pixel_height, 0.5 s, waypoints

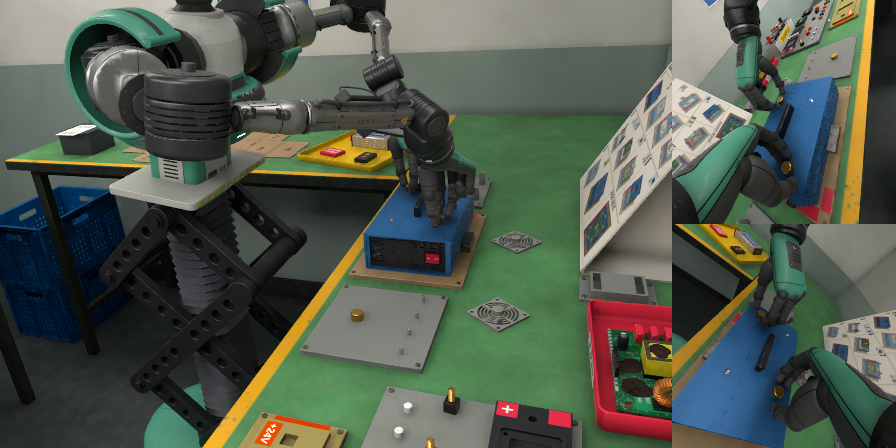R 141 401 906, 0 100 -1, 50 1 87, 27, tips 14 26 124, 24 68 126, 6 68 126, -10 40 66, -21 39 59. L 109 403 1067, 1 100 2, -43 -1 90, 26, tips 15 -27 124, 24 -68 125, 6 -68 125, -10 -40 66, -22 -39 59. Base. Camera 492, -3 41 91, 100 8 0

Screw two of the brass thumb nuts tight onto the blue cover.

R438213091501381501499t499500500i500500500m500499500r500500500l501500499 L409183089498381498499i500500500m500500500r500500500l500500500 B500500500
